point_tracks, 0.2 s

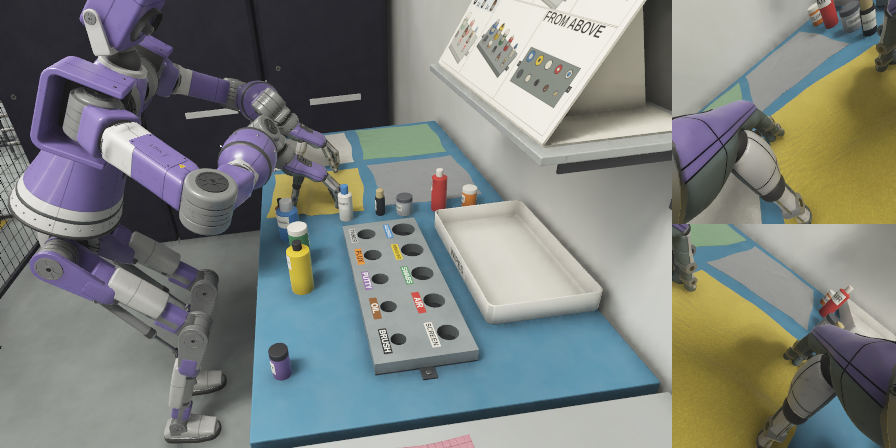R -52 -55 1209, 9 85 52, 99 -10 -1, 96, tips 15 -9 124, 21 102 125, 4 102 126, -13 102 122. L -57 -154 1366, 9 85 52, -99 10 1, 95, tips 15 9 124, 21 -102 125, 4 -102 125, -13 -103 122. Base. Camera 597, -8 -85 -52
0: (308.7, 157.4, 1.147)
1: (291.5, 203.5, 1.210)
2: (337.2, 198.9, 1.209)
3: (0.015, -0.009, 0.124)
4: (0.021, 0.102, 0.125)
5: (0.004, 0.102, 0.126)
6: (-0.013, 0.102, 0.122)
10: (310.0, 129.1, 1.303)
11: (294.8, 171.1, 1.367)
12: (335.1, 167.0, 1.366)
13: (0.015, 0.009, 0.124)
14: (0.021, -0.102, 0.125)
15: (0.004, -0.102, 0.125)
16: (-0.013, -0.103, 0.122)
base: (0.000, 0.000, 0.000)

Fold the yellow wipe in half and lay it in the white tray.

0: (308.9, 159.0, 1.149)
1: (291.7, 204.9, 1.212)
2: (337.3, 200.3, 1.211)
3: (0.015, -0.008, 0.124)
4: (0.021, 0.102, 0.126)
10: (310.2, 130.5, 1.305)
11: (294.9, 172.3, 1.369)
12: (335.2, 168.3, 1.368)
13: (0.015, 0.008, 0.124)
14: (0.021, -0.102, 0.126)
15: (0.004, -0.102, 0.126)
